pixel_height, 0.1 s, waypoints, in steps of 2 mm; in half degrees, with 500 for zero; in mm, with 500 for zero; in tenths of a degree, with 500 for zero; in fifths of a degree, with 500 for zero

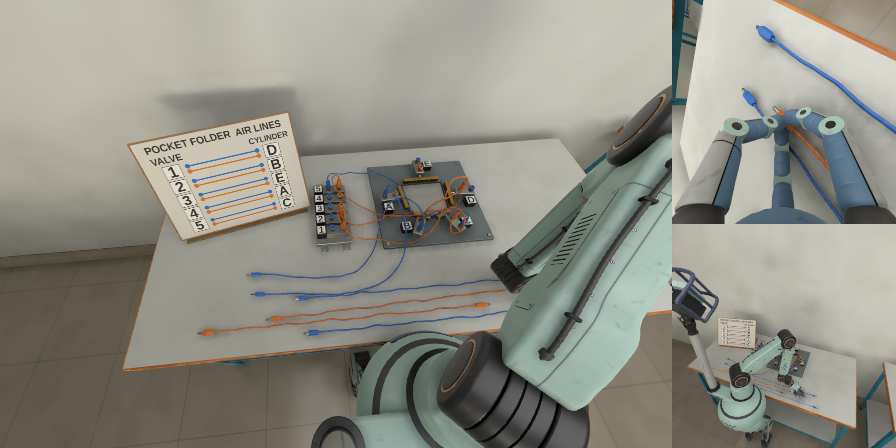R 579 734 222, 70 71 9, -70 71 -9, 1, tips 0 -5 143, 10 2 145, -10 2 145. Base. Head -5 60. Camera 1551, 0 87 50, 100 0 0

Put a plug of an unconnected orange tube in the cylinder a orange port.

R535283409499501501499t500507496i483494490m517493489 B500500500 E498499
